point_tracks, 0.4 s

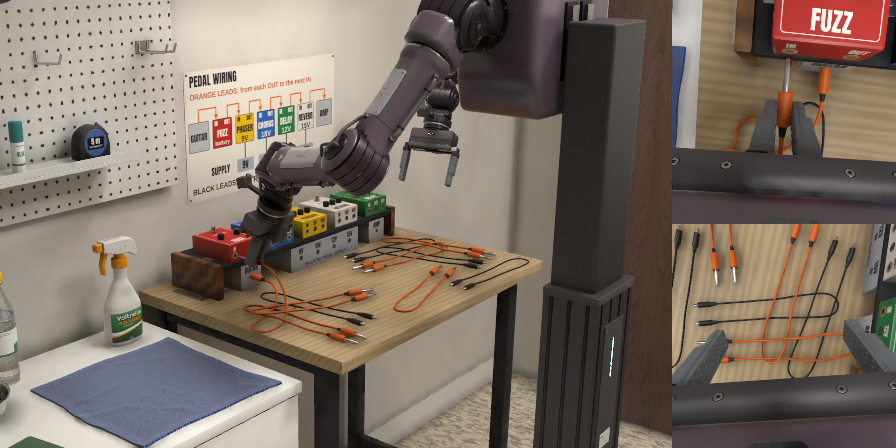R 218 -111 2348, -22 96 -15, -89 -14 44, 110. L -173 74 2026, -33 79 51, 63 -22 74, 13. Base. Camera 741, 1 -96 -28
0: (434.5, 130.9, 2.366)
1: (449.2, 180.6, 2.319)
2: (399.9, 174.4, 2.376)
10: (270.0, 212.4, 1.965)
11: (258.6, 256.0, 2.038)
12: (247.8, 259.8, 2.014)
base: (0.000, 0.000, 0.000)

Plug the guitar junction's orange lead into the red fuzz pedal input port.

0: (434.6, 130.9, 2.365)
1: (449.4, 180.5, 2.318)
2: (400.0, 174.4, 2.376)
10: (269.0, 211.1, 1.968)
11: (256.2, 256.1, 2.036)
12: (249.6, 258.4, 2.021)
